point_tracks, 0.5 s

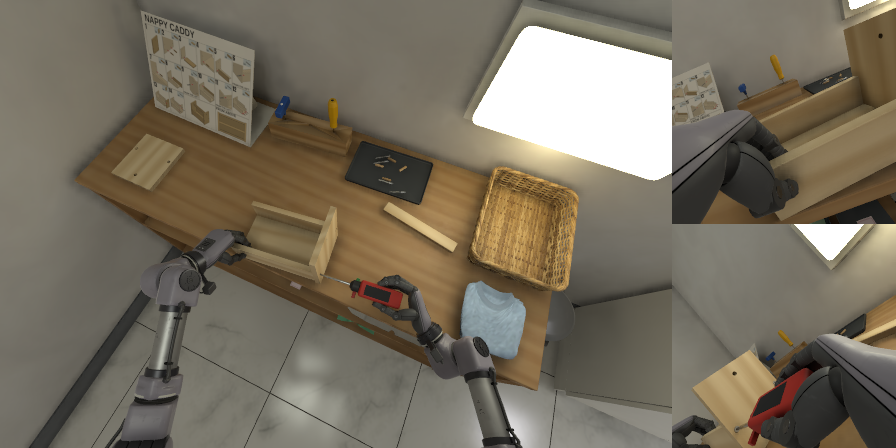R 113 174 740, -95 -25 19, 29 -94 17, 36, tips 17 18 124, 22 68 126, 5 69 125, -13 69 121, -31 62 109. L -254 74 811, 35 25 90, -30 94 -15, 8, tips 16 -35 123, 21 -59 126, 5 -58 126, -12 -58 121, -29 -53 109. Base. Head 0 66. Camera 1608, 0 -41 -91
0: (427.8, 306.3, 0.718)
1: (377.0, 302.6, 0.736)
2: (382.7, 280.9, 0.745)
3: (0.017, 0.018, 0.124)
4: (0.022, 0.068, 0.126)
5: (0.005, 0.069, 0.125)
6: (-0.013, 0.069, 0.121)
7: (-0.031, 0.062, 0.109)
10: (211.6, 241.5, 0.703)
11: (241.4, 254.7, 0.809)
12: (244.9, 245.0, 0.813)
13: (0.016, -0.035, 0.123)
14: (0.021, -0.059, 0.126)
15: (0.005, -0.058, 0.126)
16: (-0.012, -0.058, 0.121)
17: (-0.029, -0.053, 0.109)
base: (0.000, 0.000, 0.000)
head: (0.000, 1.150)

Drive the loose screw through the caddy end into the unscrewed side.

0: (441.6, 310.3, 0.713)
1: (391.0, 303.4, 0.732)
2: (394.9, 287.9, 0.740)
3: (0.020, 0.067, 0.102)
4: (0.020, 0.039, 0.114)
5: (0.005, 0.054, 0.120)
6: (-0.013, 0.062, 0.120)
7: (-0.032, 0.063, 0.109)
10: (213.8, 237.5, 0.705)
11: (242.2, 253.0, 0.810)
12: (244.9, 246.1, 0.814)
13: (0.020, -0.074, 0.102)
14: (0.019, -0.028, 0.109)
15: (0.005, -0.041, 0.114)
16: (-0.011, -0.049, 0.117)
17: (-0.030, -0.053, 0.109)
